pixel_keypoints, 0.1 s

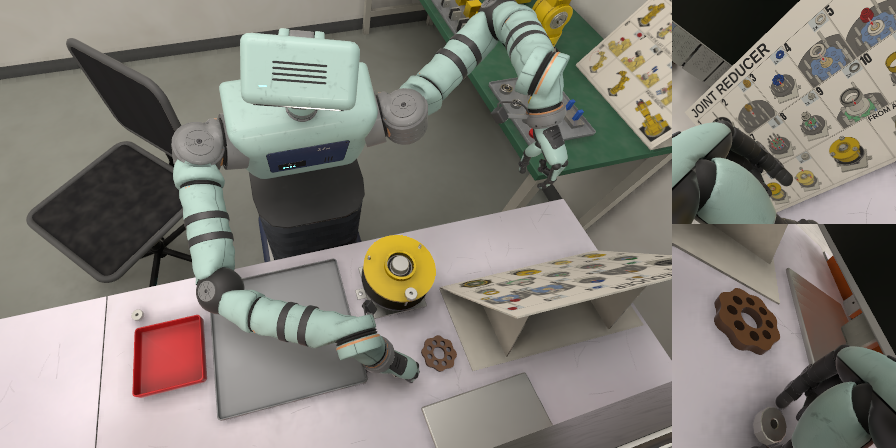R 128 306 766, -1 51 86, 92 34 -19, 23, tips 13 15 105, 13 64 106, 5 37 62. L 399 -96 740, 0 50 87, -57 -71 41, 20, tips 13 -16 105, 13 -62 106, 5 -36 62. Base. Camera 832, 1 -50 -86

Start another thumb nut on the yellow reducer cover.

R570699500551710499568721500t500506500i500494500m500500500 L726365500686417502703440498t500500500i500499500m500500500 B500500500
